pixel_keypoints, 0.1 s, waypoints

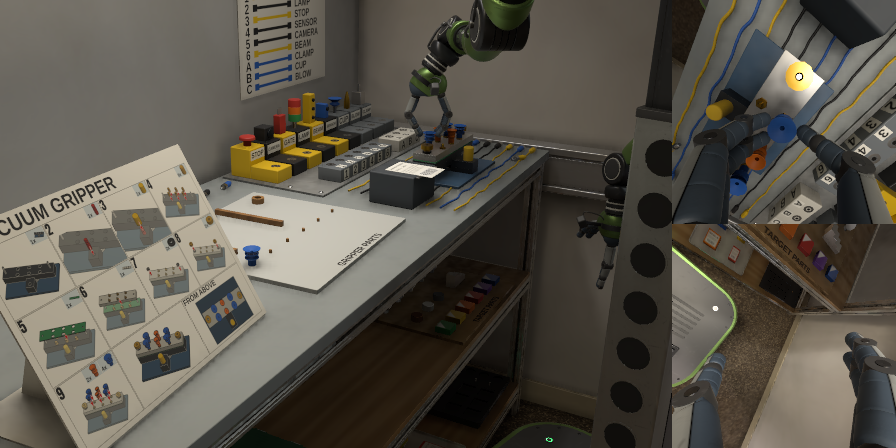R 606 78 1852, -15 64 75, -3 -76 65, 126, tips 0 -75 146, 12 74 147, -12 74 147. L 229 -232 1940, 5 94 33, -100 5 1, 28, tips 0 23 146, 12 -23 147, -12 -22 146. Base. Camera 1440, 1 -94 -35

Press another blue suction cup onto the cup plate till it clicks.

R775499500762585500747512500t500500500i500500500m500500500 L587269483575344483598342483t500505499i500497499m500496500 B500501500
